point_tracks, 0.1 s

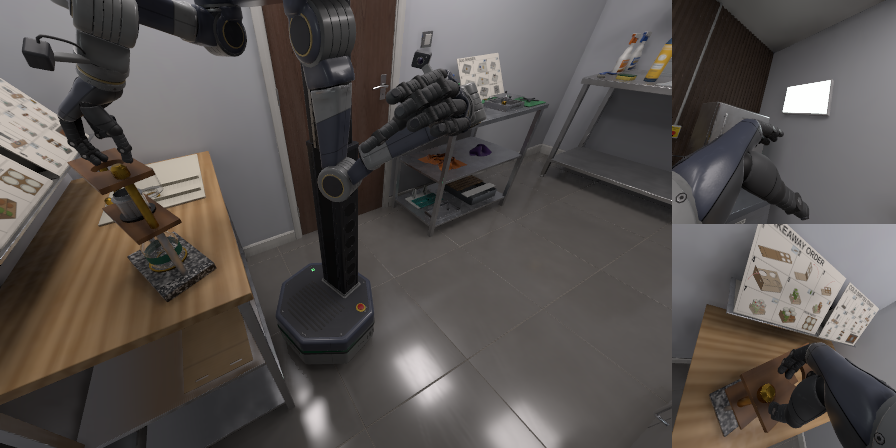R -429 -129 494, 5 78 62, -99 -2 10, 42, tips 14 18 125, 24 75 125, 7 75 125, -10 40 66, -21 39 60. L 55 -116 310, -84 52 -16, -14 8 99, 96, tips 15 12 123, 21 -106 124, 4 -106 125, -13 -107 122, -28 -104 102. Base. Camera 1385, -5 -78 -62
0: (66.4, 85.5, 0.419)
1: (125.1, 155.3, 0.490)
2: (95.5, 155.5, 0.497)
3: (0.014, 0.018, 0.125)
4: (0.024, 0.075, 0.125)
5: (0.007, 0.075, 0.125)
6: (-0.010, 0.040, 0.066)
7: (-0.021, 0.039, 0.060)
10: (457.0, 83.3, 0.330)
11: (367.8, 144.7, 0.367)
12: (399.4, 99.2, 0.253)
13: (0.015, 0.012, 0.123)
14: (0.021, -0.106, 0.124)
15: (0.004, -0.106, 0.125)
16: (-0.013, -0.107, 0.122)
17: (-0.028, -0.104, 0.102)
base: (0.000, 0.000, 0.000)

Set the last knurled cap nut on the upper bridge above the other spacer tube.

0: (54.0, 63.0, 0.419)
1: (114.5, 136.0, 0.491)
2: (85.2, 136.5, 0.497)
3: (0.014, 0.017, 0.125)
4: (0.024, 0.076, 0.125)
5: (0.007, 0.076, 0.125)
6: (-0.010, 0.041, 0.065)
10: (456.7, 82.7, 0.330)
11: (367.7, 144.3, 0.368)
12: (399.1, 98.6, 0.253)
